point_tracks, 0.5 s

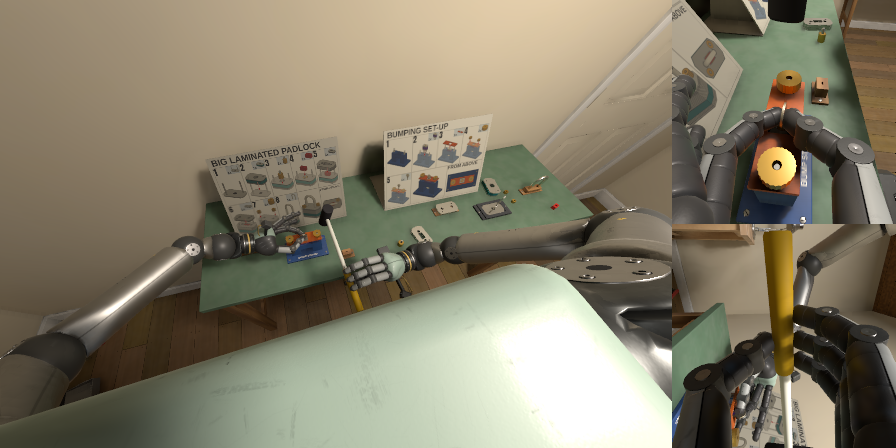R 41 146 583, -93 25 -26, 12 -47 -87, 12, tips 0 -16 145, 23 14 146, 0 14 146, -23 13 146. L -115 42 731, 88 -9 46, 32 83 -46, 0, tips 0 6 143, 23 -77 146, 0 -6 146, -23 -78 145. Base. Head -16 58. Camera 1599, 0 -52 -85
0: (390.8, 264.9, 0.615)
1: (349.8, 280.4, 0.597)
2: (352.0, 277.3, 0.569)
3: (0.000, -0.016, 0.145)
4: (0.023, 0.014, 0.146)
5: (0.000, 0.014, 0.146)
6: (-0.023, 0.013, 0.146)
10: (261.7, 240.7, 0.676)
11: (300.5, 238.6, 0.727)
12: (298.9, 233.4, 0.736)
13: (0.000, 0.006, 0.143)
14: (0.023, -0.077, 0.146)
15: (0.000, -0.006, 0.146)
16: (-0.023, -0.078, 0.145)
base: (0.000, 0.000, 0.000)
head: (-0.286, 1.021)

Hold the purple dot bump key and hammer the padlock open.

0: (422.1, 249.8, 0.616)
1: (382.4, 266.9, 0.606)
2: (383.7, 264.7, 0.588)
3: (0.000, 0.005, 0.134)
4: (0.023, 0.001, 0.141)
5: (0.000, 0.000, 0.140)
6: (-0.023, 0.003, 0.142)
10: (261.8, 241.0, 0.676)
11: (300.6, 238.4, 0.727)
12: (299.0, 233.2, 0.736)
13: (0.000, -0.013, 0.132)
15: (0.000, 0.023, 0.127)
base: (0.000, 0.000, 0.001)
head: (-0.284, 1.019)
